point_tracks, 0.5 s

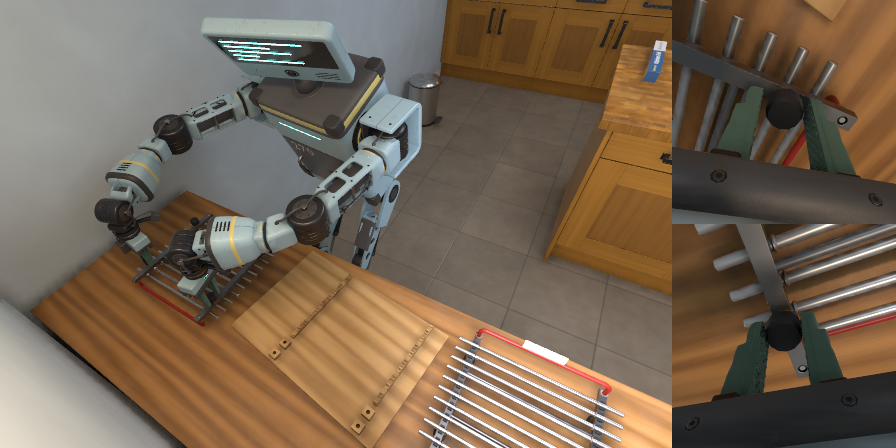R -590 110 1178, 7 69 72, 79 40 -47, 28. L -353 204 1063, 7 69 72, -35 69 -63, 35. Base. Camera 1754, -8 -70 -71
0: (128.5, 232.3, 1.092)
1: (142.2, 254.9, 1.189)
2: (150.7, 261.6, 1.167)
10: (195.6, 269.6, 0.977)
11: (204.5, 303.3, 1.045)
12: (215.4, 287.5, 1.080)
base: (0.000, 0.000, 0.000)

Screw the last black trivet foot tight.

0: (128.7, 232.2, 1.092)
1: (148.2, 255.8, 1.185)
2: (144.6, 260.7, 1.171)
10: (195.4, 269.7, 0.977)
11: (206.3, 295.7, 1.063)
12: (213.3, 295.1, 1.063)
